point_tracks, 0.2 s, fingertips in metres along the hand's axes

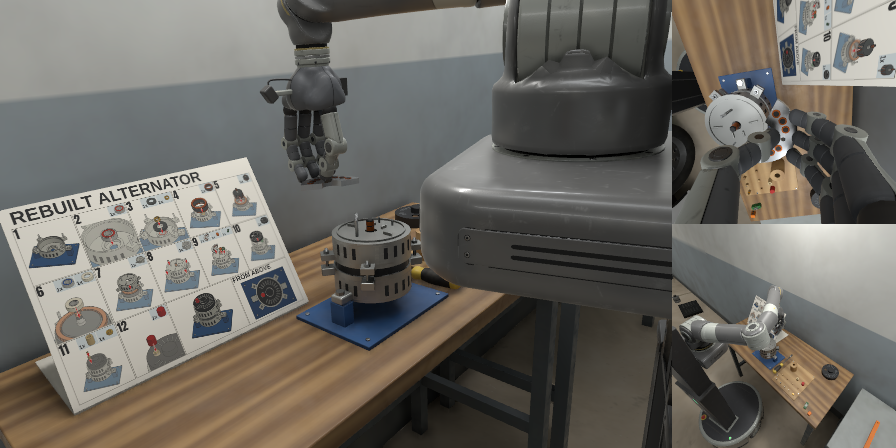R -28 -101 914, 6 95 32, -57 -23 79, 15, tips 0 -17 176, 30 15 178, 0 21 177, -30 15 179. Base. Camera 433, -7 -95 -31
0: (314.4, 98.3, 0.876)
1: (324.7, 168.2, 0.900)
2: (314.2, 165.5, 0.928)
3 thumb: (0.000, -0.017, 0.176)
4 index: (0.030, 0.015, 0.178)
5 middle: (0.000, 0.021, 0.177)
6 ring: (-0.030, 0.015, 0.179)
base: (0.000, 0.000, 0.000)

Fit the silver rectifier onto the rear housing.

0: (320.1, 99.3, 0.860)
1: (330.0, 169.4, 0.892)
2: (320.9, 168.7, 0.904)
3 thumb: (0.000, -0.008, 0.172)
4 index: (0.030, 0.009, 0.176)
5 middle: (0.000, 0.019, 0.177)
6 ring: (-0.030, 0.007, 0.176)
